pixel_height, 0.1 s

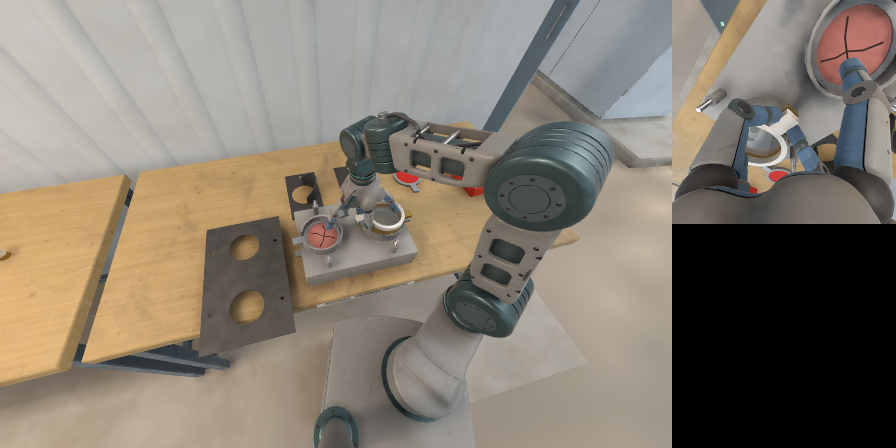R 75 550 405, 9 100 2, -24 0 97, 16, tips 0 -17 156, 98 0 155, 0 18 156, -98 0 156. Base. Head 7 55. Camera 686, 0 82 57, 100 0 0

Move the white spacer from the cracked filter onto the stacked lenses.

R361217133500500500485t500514493i500500500m500477486r500500500 B500500500 E500500
